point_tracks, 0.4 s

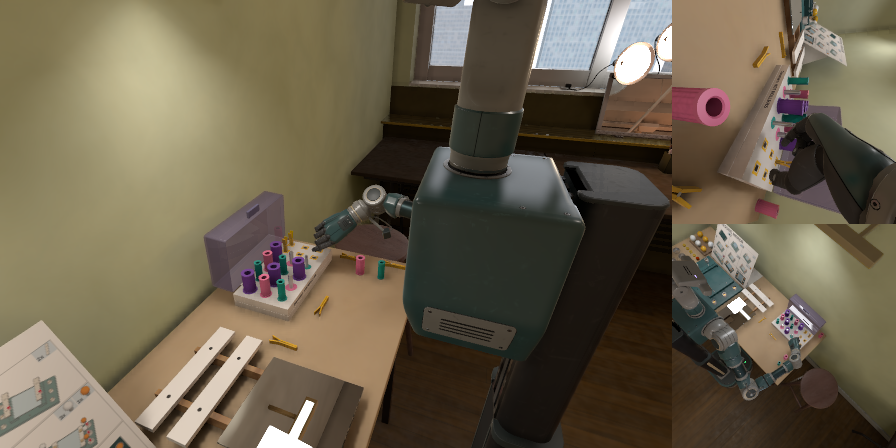R -49 64 1110, -64 42 64, -50 40 -77, 25, tips 15 19 124, 15 74 126, 6 44 74, -10 40 66, -22 39 59. Base. Camera 687, -1 -87 -49
0: (344.8, 227.7, 1.033)
1: (323.0, 240.5, 1.127)
2: (315.3, 246.9, 1.093)
3: (0.015, 0.019, 0.124)
4: (0.015, 0.074, 0.126)
5: (0.006, 0.044, 0.074)
6: (-0.010, 0.040, 0.066)
7: (-0.022, 0.039, 0.059)
base: (0.000, 0.000, 0.000)

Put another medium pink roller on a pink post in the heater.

0: (366.0, 224.8, 1.007)
1: (351.1, 245.0, 1.105)
2: (342.7, 251.4, 1.073)
6: (-0.010, 0.041, 0.066)
7: (-0.021, 0.039, 0.060)
